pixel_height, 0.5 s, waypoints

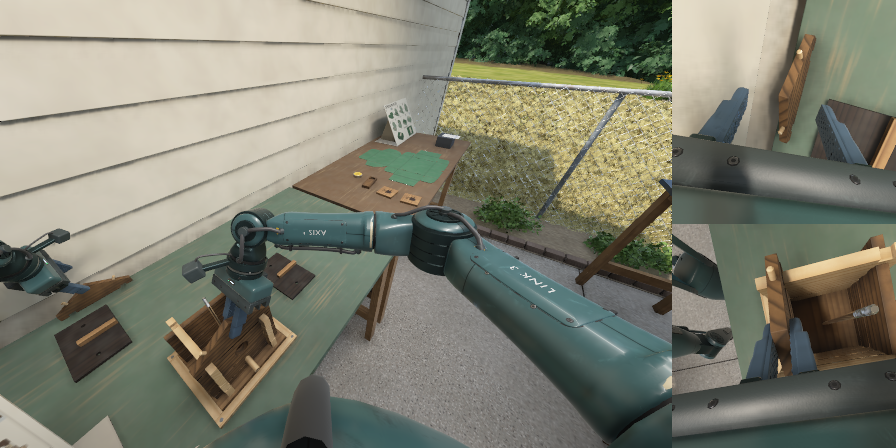R -201 424 218, -29 86 -41, -81 1 59, 13. L -696 480 377, -19 87 45, 74 42 -52, 72. Base. Head -5 38. Camera 590, 0 62 79, 100 0 0

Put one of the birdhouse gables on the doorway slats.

R232328160500500500487 L072278110 B500500500
